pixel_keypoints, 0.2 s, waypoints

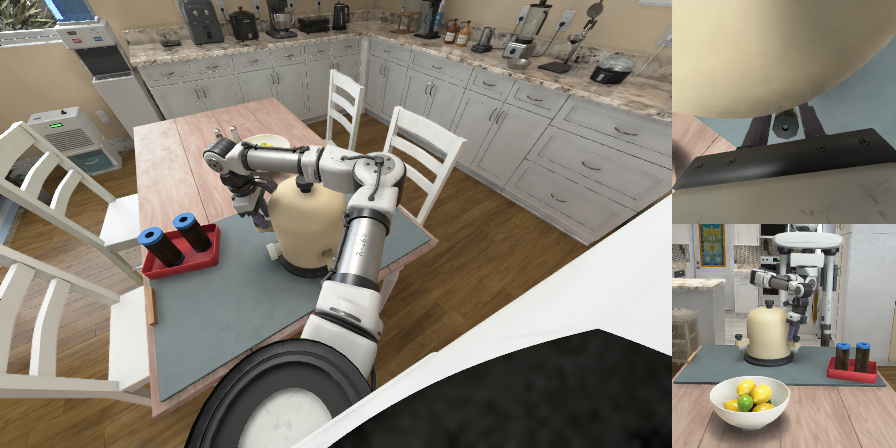R -213 -14 682, 20 64 74, -2 76 -65, 38. Base. Head -27 49. Camera 652, 0 -66 -75

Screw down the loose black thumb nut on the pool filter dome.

R404447504427481503422502503 B500500500 E500500
